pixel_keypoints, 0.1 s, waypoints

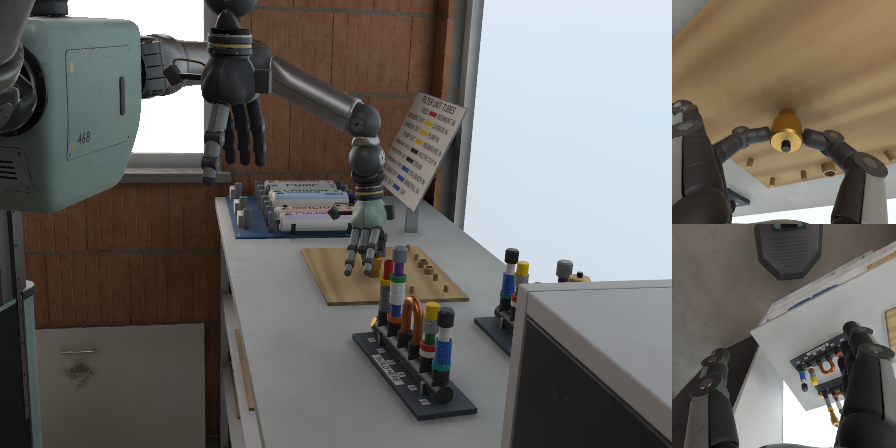R -149 -84 1075, -4 96 27, 20 -25 95, 126, tips 0 -75 145, 23 74 147, 0 74 147, -23 74 147. L 83 89 1697, 7 98 17, 38 -18 91, 31, tips 0 28 129, 23 -98 133, 0 -21 131, -23 -102 129. Base. Camera 573, 4 -96 -27

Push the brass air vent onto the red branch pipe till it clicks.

R393277499374422499409394499 L534477500539556495535561505t500489496i500501501m500514492r500506505 B500500500
